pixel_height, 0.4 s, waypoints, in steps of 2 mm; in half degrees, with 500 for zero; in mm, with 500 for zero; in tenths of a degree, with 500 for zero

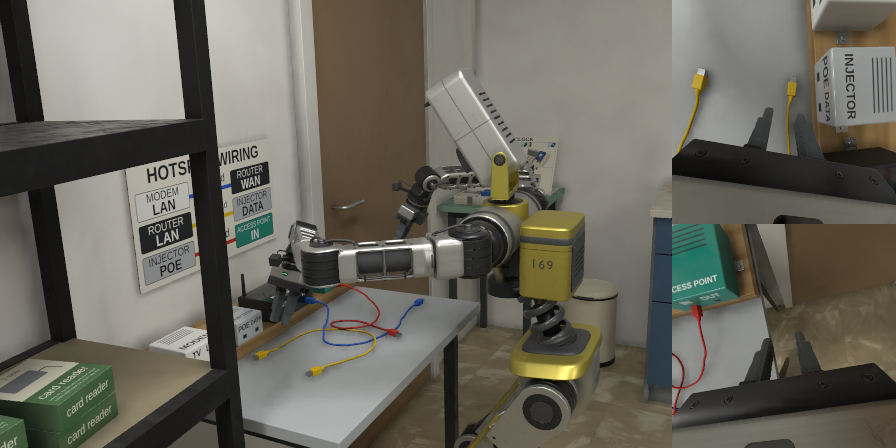R 165 526 1991, -39 89 23, 50 0 87, 31. L -164 591 1542, -31 90 -29, -70 0 72, 31. Base. Camera 1476, -1 23 97, 100 5 0

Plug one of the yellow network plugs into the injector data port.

R399238475 L273326436500492500500
